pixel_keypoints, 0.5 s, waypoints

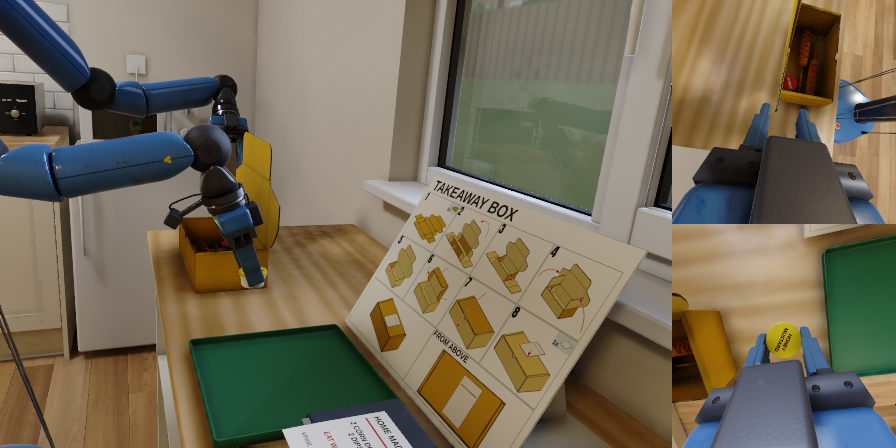R -145 82 923, 25 89 37, 38 27 -89, 45. L -258 -150 1334, 17 91 -38, -92 1 -39, 39. Base. Camera 417, 7 -96 -26

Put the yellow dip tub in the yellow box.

R383425595401507586408521595 L391347500 B500500500
